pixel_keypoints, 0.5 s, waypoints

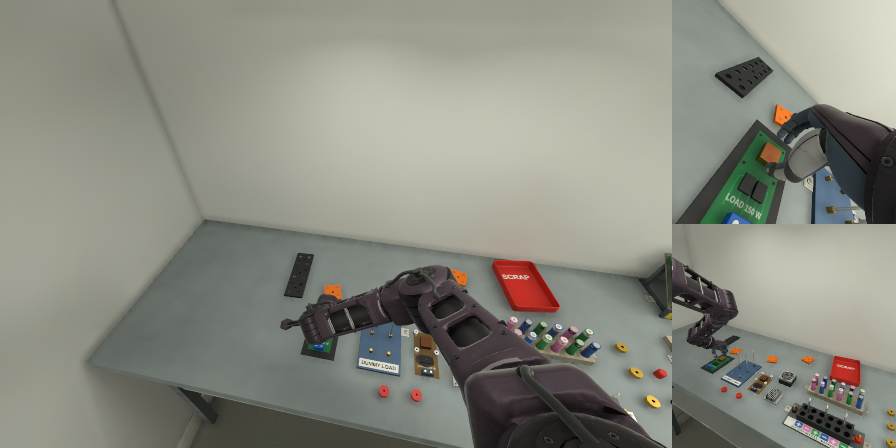R -31 258 795, 3 67 74, 19 -73 65, 35, tips 13 16 105, 20 63 105, 5 64 105, -8 33 55, -18 33 50. Base. Camera 758, 0 -75 -66

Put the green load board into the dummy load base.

R486611520486657515490625521t500500500m500500500r500501499l500500500 B500500500
